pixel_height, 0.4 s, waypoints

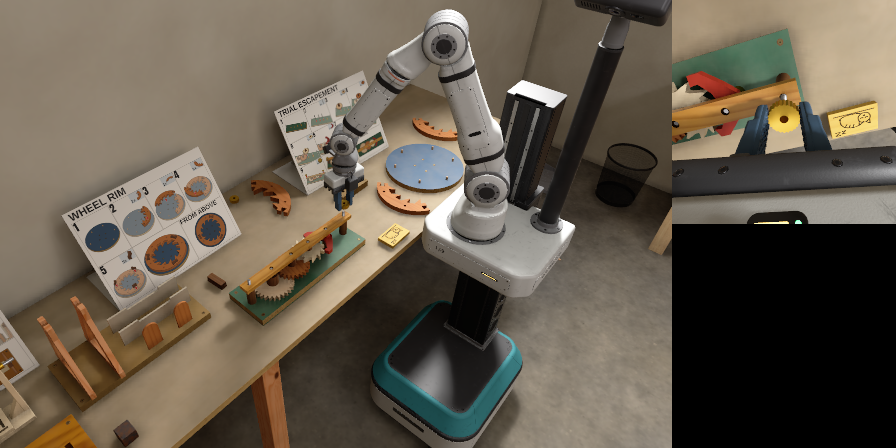R 24 995 1186, 0 100 0, 80 0 60, 30. Base. Camera 1113, 0 67 74, 100 0 0

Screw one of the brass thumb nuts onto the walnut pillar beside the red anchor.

R343204113500500500470 B500500500
